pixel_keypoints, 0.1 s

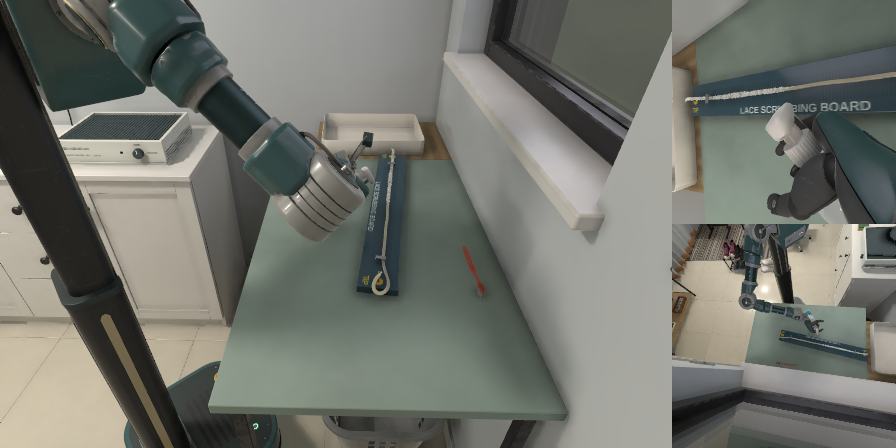R 27 -111 1077, -28 -25 93, 70 60 38, 22, tips 8 11 124, 22 68 125, 7 27 80, -8 23 86, -17 27 90. Base. Camera 638, -1 -81 -58

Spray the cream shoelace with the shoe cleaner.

R524448499506431501513442497t504515500i500493501m499499495r500498494l508497493 B500500500
